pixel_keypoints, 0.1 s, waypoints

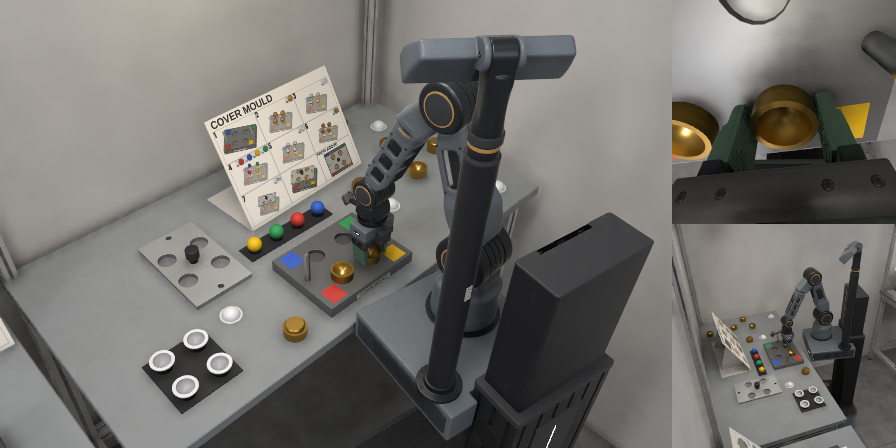R 81 65 1516, -1 75 66, 73 -44 52, 54. Base. Camera 1967, 1 -76 -65

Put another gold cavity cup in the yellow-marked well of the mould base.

R535482500520552498545526502 B501500501
